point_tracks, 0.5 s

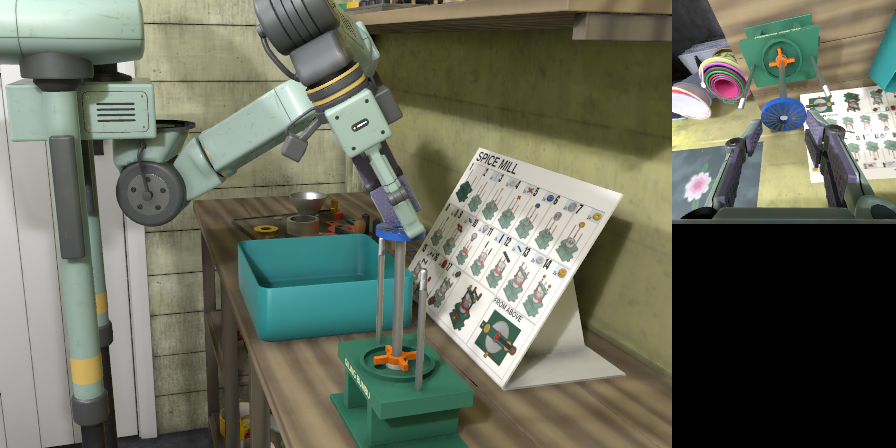R 76 -12 765, 47 83 30, -12 -28 95, 55. Base. Camera 448, 1 -97 -25
0: (353.4, 118.7, 0.728)
1: (410.1, 221.4, 0.729)
2: (396.1, 203.5, 0.800)
base: (0.000, 0.000, 0.000)

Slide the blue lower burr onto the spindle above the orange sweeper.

0: (352.7, 153.2, 0.737)
1: (407.8, 253.2, 0.742)
2: (395.8, 235.3, 0.804)
